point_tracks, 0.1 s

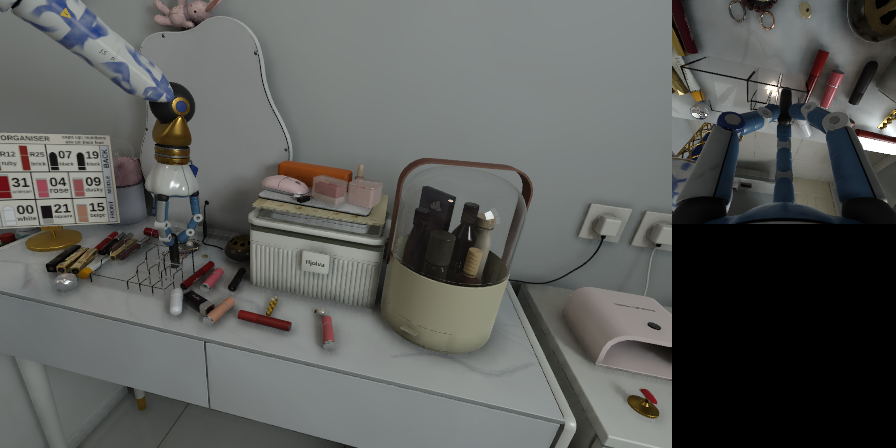R -326 24 694, -15 94 32, 85 28 -44, 13, tips 0 -14 147, 13 7 147, -13 8 147. Base. Camera 419, 9 -92 -39
0: (171.7, 175.9, 0.656)
1: (166.4, 232.4, 0.701)
2: (177.1, 237.3, 0.686)
3: (0.000, -0.014, 0.147)
4: (0.013, 0.007, 0.147)
5: (-0.013, 0.008, 0.147)
base: (0.000, 0.000, 0.000)

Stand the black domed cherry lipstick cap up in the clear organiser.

0: (172.1, 184.1, 0.662)
1: (169.1, 240.5, 0.705)
2: (175.5, 243.5, 0.696)
3: (0.000, -0.009, 0.145)
4: (0.007, 0.004, 0.144)
5: (-0.007, 0.004, 0.144)
